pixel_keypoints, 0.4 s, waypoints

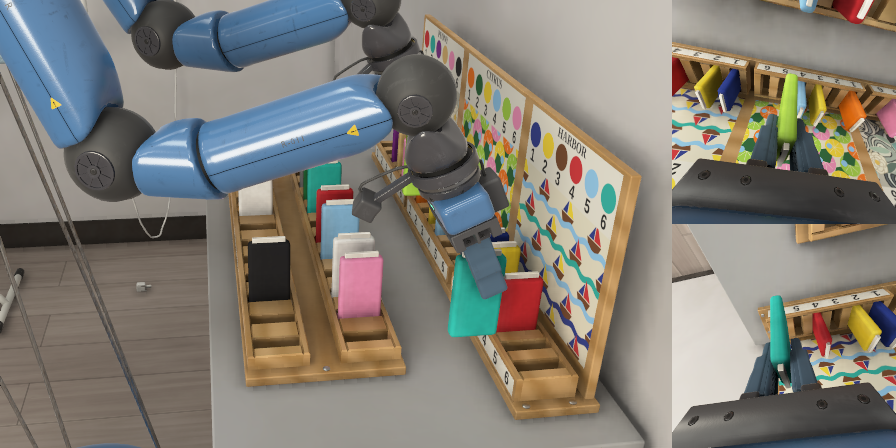R 161 57 840, 39 80 47, -16 -44 88, 20. L 130 -106 1087, 38 79 47, -16 -44 88, 20. Base. Camera 1412, 3 -90 -44

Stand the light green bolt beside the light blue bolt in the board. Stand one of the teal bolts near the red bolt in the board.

R683467515718608524710593503 L602327526627432516632440532 B500500500
